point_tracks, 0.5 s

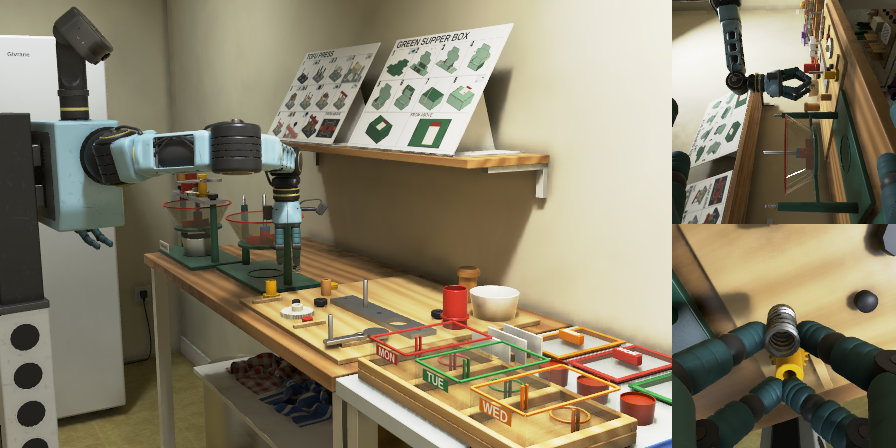R -109 79 1668, 2 99 17, 10 16 -98, 12, tips 19 -15 130, 19 13 130, -19 4 129, -19 -6 129. L -618 -11 1925, 73 7 -68, 5 99 16, 112, tips 19 66 131, 19 -66 131, -19 -66 131, -19 66 131. Base. Camera 448, -1 -99 -16
0: (285.7, 205.2, 1.648)
1: (286.9, 256.1, 1.684)
2: (287.4, 259.1, 1.653)
3: (0.019, -0.015, 0.130)
4: (0.019, 0.013, 0.130)
5: (-0.019, 0.004, 0.129)
6: (-0.019, -0.006, 0.129)
10: (76.5, 216.1, 2.007)
11: (101.8, 243.6, 1.936)
12: (96.6, 194.0, 1.915)
13: (0.019, 0.066, 0.131)
14: (0.019, -0.066, 0.131)
15: (-0.019, -0.066, 0.131)
16: (-0.019, 0.066, 0.131)
base: (0.000, 0.000, 0.000)

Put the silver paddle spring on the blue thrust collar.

0: (261.8, 165.1, 1.710)
1: (263.0, 215.4, 1.740)
2: (263.2, 216.7, 1.720)
3: (0.019, -0.002, 0.124)
4: (0.019, -0.007, 0.120)
5: (-0.019, -0.013, 0.119)
6: (-0.019, 0.012, 0.119)
10: (76.5, 216.1, 2.007)
11: (101.7, 243.6, 1.936)
12: (96.6, 194.0, 1.915)
